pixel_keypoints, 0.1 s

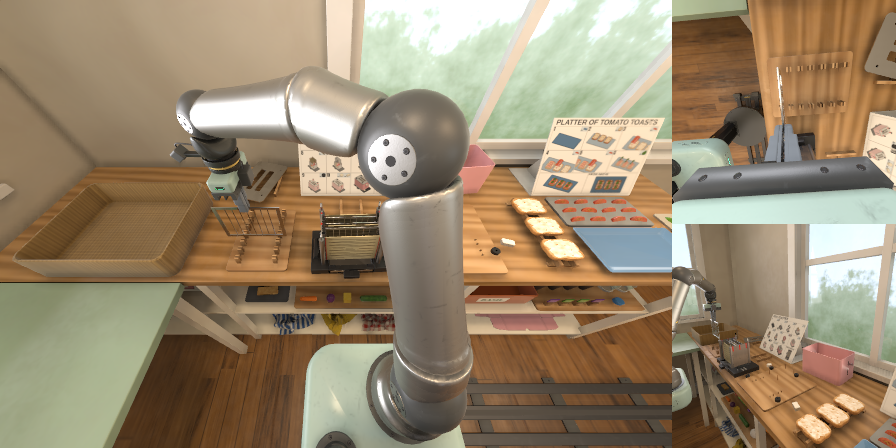R -229 -45 558, -1 64 77, -1 -77 64, 2. Base. Camera 1481, 0 -64 -77

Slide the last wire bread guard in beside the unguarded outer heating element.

R407383461422453470423447463 B500500500
